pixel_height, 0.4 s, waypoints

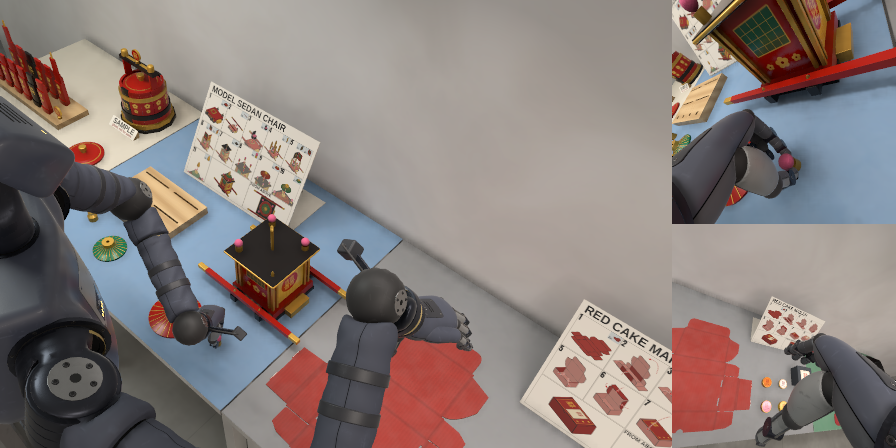R 169 804 510, 0 100 0, 89 0 45, 96, tips 15 -12 123, 21 106 124, 4 106 125, -13 107 122, -28 104 102. L -219 1329 845, 0 100 0, -12 0 -99, 6, tips 15 -30 124, 16 -58 125, 6 -43 74, -10 -41 65, -21 -39 59. Camera 1353, 4 73 68, 100 -6 0

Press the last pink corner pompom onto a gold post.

R417343549 L216334037500500500494t502480493i503520492m500500496r500500496l501500497
